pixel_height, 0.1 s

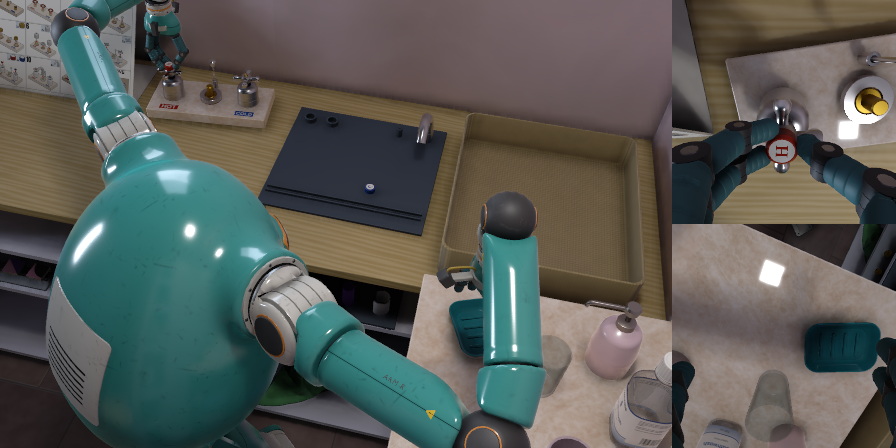R 238 934 672, -1 100 0, -18 0 98, 126, tips 0 -75 146, 12 74 147, -12 74 147. L -405 1059 1545, 1 100 0, 95 -1 -33, 13, tips 0 17 146, 12 -12 146, -12 -16 147. Base. Camera 1187, 1 73 68, 100 -1 0

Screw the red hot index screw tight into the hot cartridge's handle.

R479320254t500500500i500500500m500500500 L169062129500555499487t500487495i500508497m500513496 B500500500
